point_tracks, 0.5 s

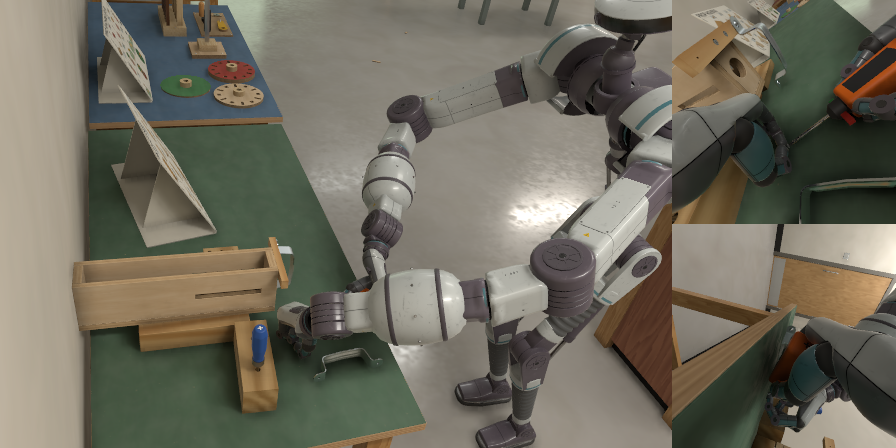R 22 217 1485, -77 58 -27, 61 54 -58, 35, tips 26 31 154, 30 88 155, 5 86 154. L -95 285 1424, -13 79 60, 63 54 -56, 0, tips 24 -48 134, 28 -65 136, 9 -55 78. Base. Camera 1888, 13 -79 -60
0: (381.7, 283.5, 1.517)
1: (337.0, 306.7, 1.501)
2: (351.2, 321.2, 1.469)
3: (0.026, 0.031, 0.154)
4: (0.030, 0.088, 0.155)
5: (0.005, 0.086, 0.154)
10: (298.7, 310.5, 1.352)
11: (296.1, 350.1, 1.418)
12: (290.9, 344.4, 1.430)
13: (0.024, -0.048, 0.134)
14: (0.028, -0.065, 0.136)
15: (0.009, -0.055, 0.078)
base: (0.000, 0.000, 0.000)

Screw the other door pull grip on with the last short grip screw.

0: (381.8, 282.8, 1.517)
1: (339.0, 308.0, 1.497)
2: (349.4, 318.6, 1.474)
3: (0.027, 0.059, 0.145)
4: (0.030, 0.069, 0.151)
5: (0.006, 0.078, 0.151)
10: (298.9, 310.4, 1.352)
11: (296.3, 350.0, 1.419)
12: (291.1, 344.3, 1.430)
13: (0.027, -0.057, 0.129)
14: (0.030, -0.056, 0.129)
